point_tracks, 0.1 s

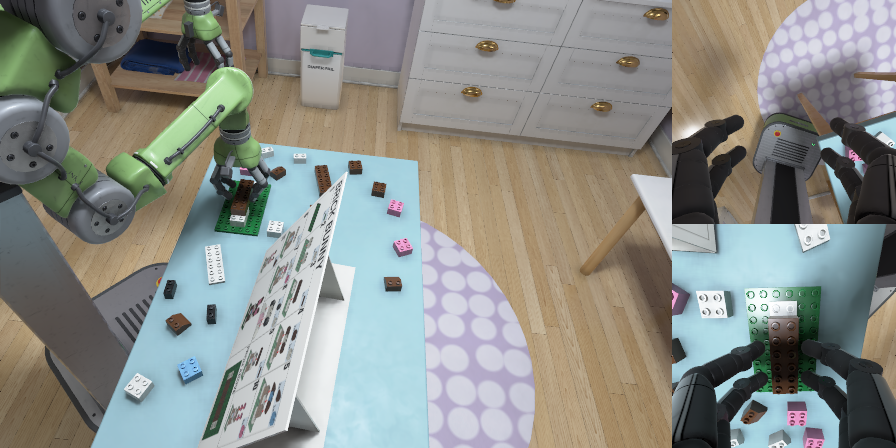R -207 -75 1005, -7 66 75, -99 -12 1, 36, tips 19 -26 145, 18 26 146, -18 26 146, -18 -26 146. L -334 -403 1178, -7 67 74, 89 38 -26, 88, tips 18 55 147, 18 -49 147, -18 -49 147, -18 50 147. Base. Camera 1498, 7 -66 -75
0: (236.2, 146.6, 0.915)
1: (253.9, 190.4, 1.005)
2: (228.7, 187.5, 1.005)
3: (0.019, -0.026, 0.145)
4: (0.018, 0.026, 0.146)
5: (-0.018, 0.026, 0.146)
6: (-0.018, -0.026, 0.146)
10: (199.2, 21.6, 1.089)
11: (223.6, 73.7, 1.164)
12: (189.5, 61.6, 1.192)
13: (0.018, 0.055, 0.147)
14: (0.018, -0.049, 0.147)
15: (-0.018, -0.049, 0.147)
16: (-0.018, 0.050, 0.147)
base: (0.000, 0.000, 0.000)

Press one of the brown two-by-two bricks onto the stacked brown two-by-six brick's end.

0: (226.8, 141.5, 0.881)
1: (247.4, 187.0, 0.972)
2: (218.6, 184.8, 0.970)
3: (0.019, -0.029, 0.146)
4: (0.018, 0.029, 0.147)
5: (-0.018, 0.029, 0.146)
6: (-0.018, -0.029, 0.146)
10: (200.3, 20.3, 1.134)
11: (222.6, 68.5, 1.216)
12: (192.4, 60.5, 1.232)
13: (0.018, 0.047, 0.147)
14: (0.018, -0.038, 0.147)
15: (-0.018, -0.038, 0.147)
16: (-0.018, 0.039, 0.147)
